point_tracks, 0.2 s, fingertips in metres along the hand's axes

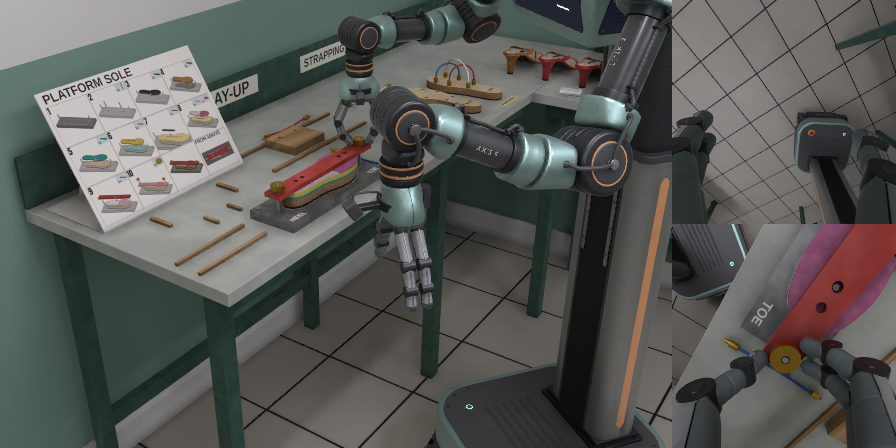R 53 -197 1849, 2 88 47, -100 4 -4, 31, tips 0 -24 146, 12 23 146, -12 24 147. L 90 70 1170, 2 88 47, -31 -44 84, 126, tips 0 75 145, 12 -74 147, -12 -74 147. Base. Camera 1584, -2 -88 -47
0: (358.3, 85.0, 1.792)
1: (369.6, 135.5, 1.850)
2: (347.2, 136.3, 1.848)
3 thumb: (0.000, -0.024, 0.146)
4 index: (0.012, 0.023, 0.146)
5 middle: (-0.012, 0.024, 0.147)
10: (399.5, 196.5, 1.114)
11: (379.7, 247.9, 1.232)
12: (418.1, 298.2, 1.109)
13 thumb: (0.000, 0.075, 0.145)
14 index: (0.012, -0.074, 0.147)
15 middle: (-0.012, -0.074, 0.147)
base: (0.000, 0.000, 0.000)

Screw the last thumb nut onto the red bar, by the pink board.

0: (358.4, 85.0, 1.793)
1: (367.5, 133.5, 1.862)
2: (349.1, 138.4, 1.838)
4 index: (0.012, 0.022, 0.146)
